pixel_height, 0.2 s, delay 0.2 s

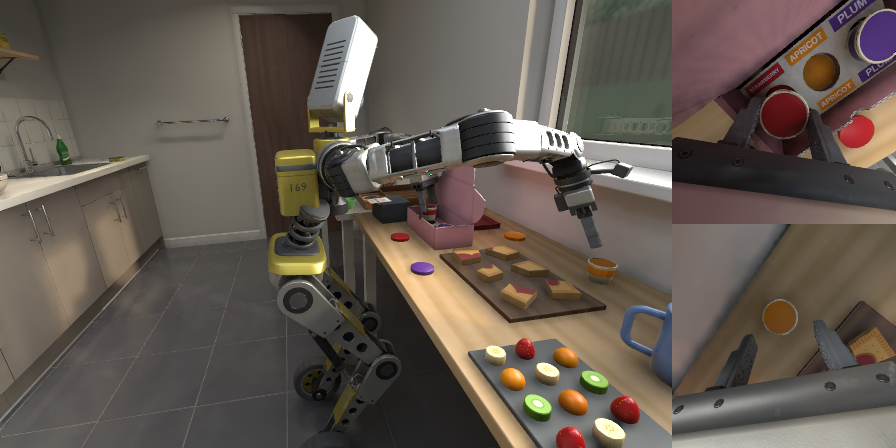R 563 297 692, 34 91 -21, -53 0 -85, 66. L 300 327 1085, 15 98 -14, -67 0 -75, 52. Base. Camera 405, -2 33 95, 100 5 0

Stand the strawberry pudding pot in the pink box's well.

R592235108 L427214050500501500515 B500500500
